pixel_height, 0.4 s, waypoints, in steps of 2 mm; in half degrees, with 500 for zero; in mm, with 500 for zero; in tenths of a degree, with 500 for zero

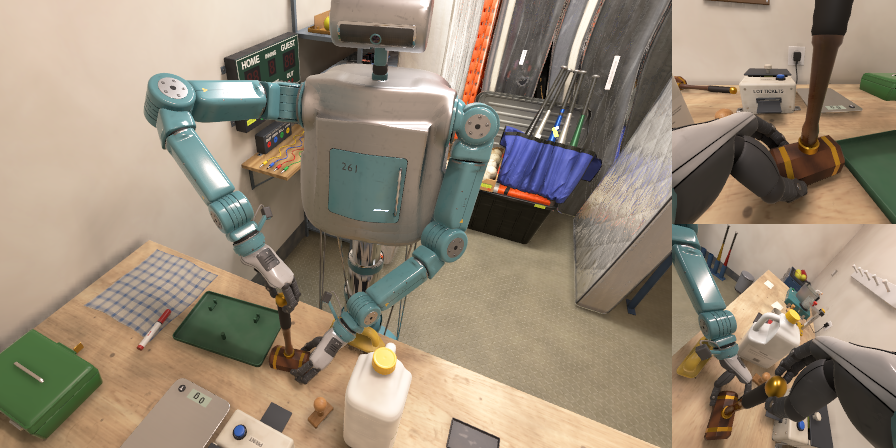R -117 644 517, 0 100 0, 75 0 -67, 32, tips 15 23 124, 24 70 125, 6 70 126. L -89 897 512, -65 74 16, 24 0 97, 49, tips 16 -13 124, 21 -77 125, 5 -77 125. Base. Camera 1829, 0 64 77, 100 -1 0

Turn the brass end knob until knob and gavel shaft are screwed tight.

R280298592500431500499t500500500m500500500 L299361465500500500485t502464491i500524494m500513496 B500500500
